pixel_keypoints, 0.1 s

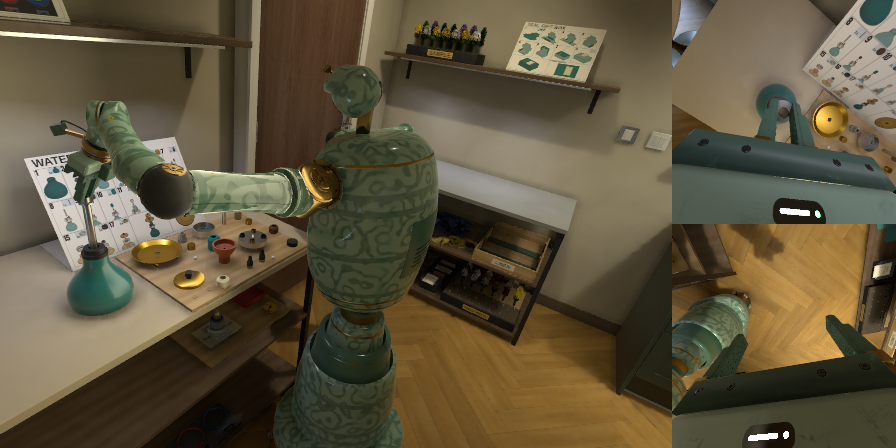R 254 -178 1654, -13 89 44, 54 -31 78, 110. L -588 -69 898, -54 71 45, 18 -42 89, 17. Base. Camera 716, 13 -89 -44

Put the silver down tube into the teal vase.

R563397500 L263400505253457496246461513 B500500500
